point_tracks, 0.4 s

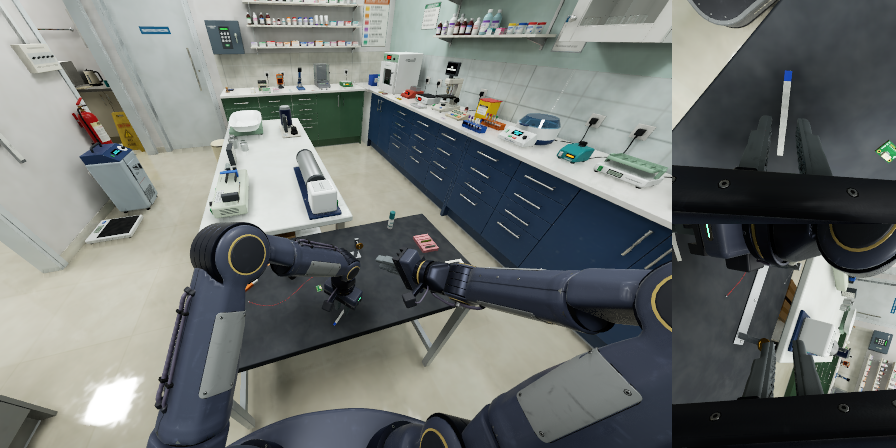R 134 111 645, -60 -6 80, -46 -79 -41, 16. L 21 278 739, 0 77 64, -82 -36 44, 22. Base. Camera 1540, 0 -77 -64
0: (418.9, 271.4, 0.549)
1: (383.7, 266.0, 0.652)
2: (379.1, 257.1, 0.638)
10: (342.1, 286.0, 0.662)
11: (336.0, 304.1, 0.748)
12: (346.7, 310.9, 0.730)
base: (0.000, 0.000, 0.000)

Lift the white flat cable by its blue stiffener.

0: (418.9, 271.4, 0.549)
1: (383.8, 266.0, 0.652)
2: (379.1, 257.0, 0.638)
10: (342.2, 289.8, 0.675)
11: (336.2, 307.0, 0.761)
12: (346.8, 313.8, 0.742)
